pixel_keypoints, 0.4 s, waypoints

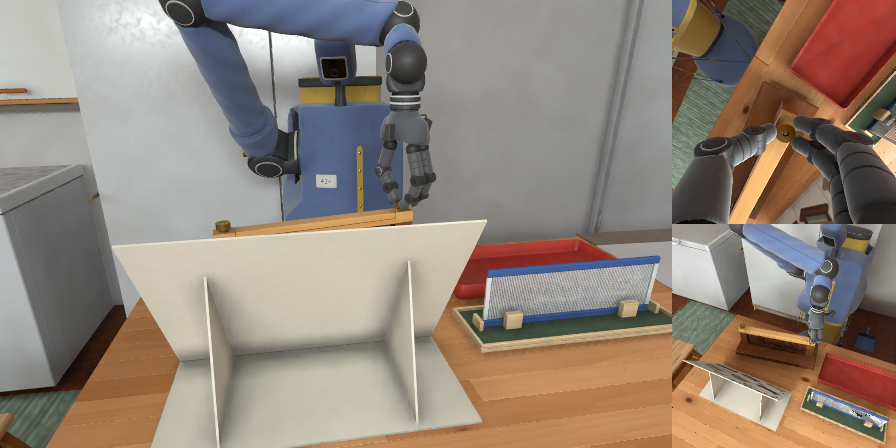R 140 -60 877, 2 94 34, 63 25 -73, 20, tips 0 -21 177, 15 21 178, -15 21 178. Base. Camera 1283, -2 -94 -33

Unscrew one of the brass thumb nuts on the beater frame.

R566372500558455497570460503t500499500i500493500m500501500
